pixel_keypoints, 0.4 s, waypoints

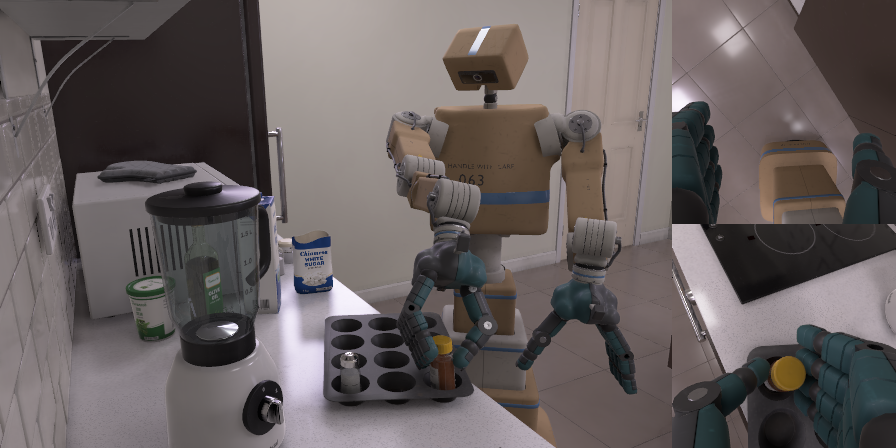R 168 200 857, -16 90 -40, -99 -14 7, 28, tips 0 -29 179, 43 25 184, 14 24 184, -14 25 184, -43 24 184. L 483 287 1104, -7 98 16, -98 -10 18, 156, tips 0 97 180, 43 -93 183, 14 -93 183, -14 -93 183, -43 -93 183. Camera 1409, -4 -97 -26

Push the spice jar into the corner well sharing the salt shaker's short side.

R610593509615703511594698510t500522493i500489497m500489497r500486495l500489497 L744625500691700500782720500
